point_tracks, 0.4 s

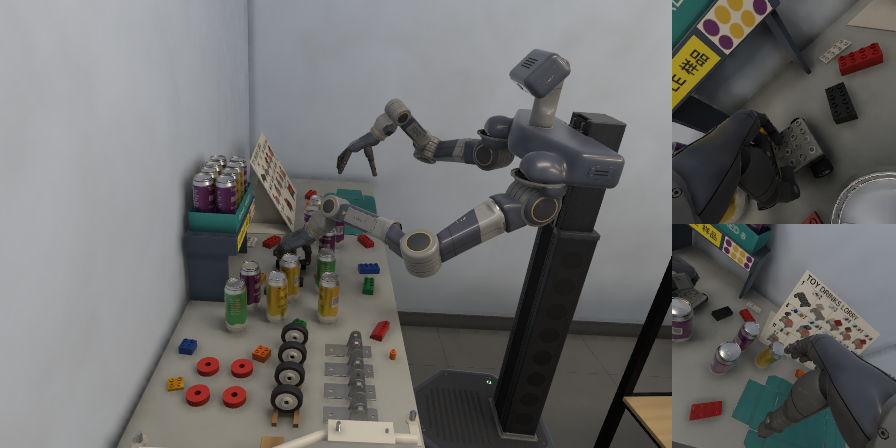R 73 -178 1601, -6 91 42, -99 -9 5, 96, tips 15 -12 123, 21 106 124, 4 106 125, -13 107 122, -28 104 102. L -131 124 1425, -9 90 43, 99 11 -2, 20, tips 17 -23 106, 17 -70 107, 6 -45 63, -10 -43 56, -22 -42 51. Base. Camera 1568, 6 -91 -42
0: (359.3, 135.9, 1.551)
1: (373.5, 172.0, 1.598)
2: (339.4, 169.2, 1.603)
3: (0.015, -0.012, 0.123)
4: (0.021, 0.106, 0.124)
5: (0.004, 0.106, 0.125)
6: (-0.013, 0.107, 0.122)
7: (-0.028, 0.104, 0.102)
10: (293.7, 228.5, 1.373)
11: (298.1, 264.6, 1.424)
12: (285.2, 263.2, 1.425)
13: (0.017, -0.023, 0.106)
14: (0.017, -0.070, 0.107)
15: (0.006, -0.045, 0.063)
16: (-0.010, -0.043, 0.056)
17: (-0.022, -0.042, 0.051)
base: (0.000, 0.000, 0.000)

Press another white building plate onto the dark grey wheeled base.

0: (359.1, 136.0, 1.551)
1: (373.3, 172.2, 1.598)
2: (339.2, 169.3, 1.604)
10: (293.6, 225.7, 1.369)
11: (298.8, 262.1, 1.420)
12: (284.4, 260.6, 1.421)
13: (0.017, -0.020, 0.106)
14: (0.017, -0.074, 0.108)
17: (-0.021, -0.042, 0.051)
